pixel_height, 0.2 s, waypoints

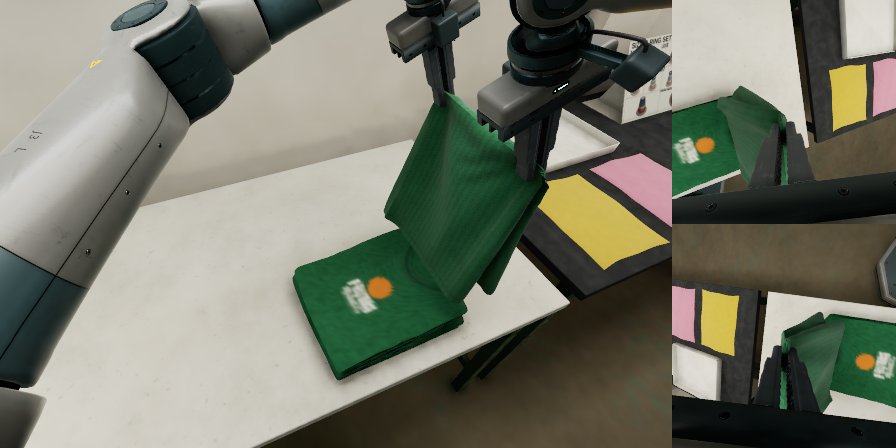R 277 297 373, 38 91 15, -85 41 -33, 8. L 197 295 577, 38 91 15, 85 -41 33, 8. Base. Head 0 48. Camera 738, 0 75 67, 100 0 0

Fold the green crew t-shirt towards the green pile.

R530166441500500500499 L442095443500500500499 B500499500
